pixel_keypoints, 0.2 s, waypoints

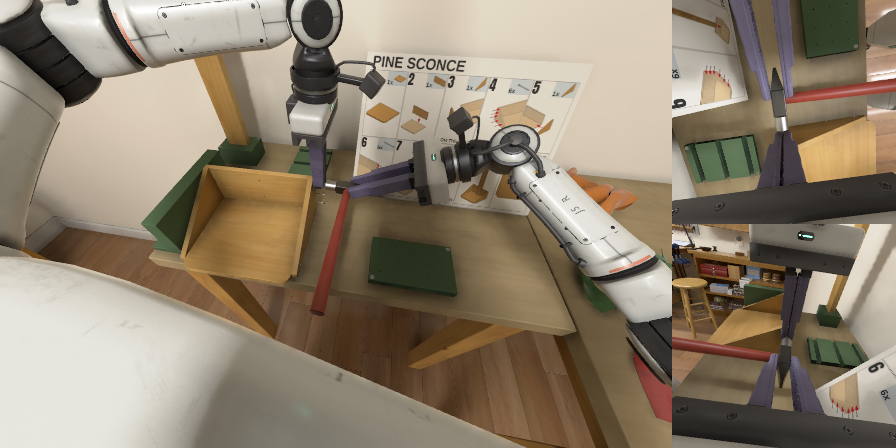R 43 -77 468, -88 14 45, 18 -78 60, 21. L -35 -93 472, -3 61 79, -18 78 -60, 1. Base. Head 20 52. Camera 414, 0 -62 -79

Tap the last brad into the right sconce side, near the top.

R573421499511446509513437483 L479350499480436503483429495 E499500
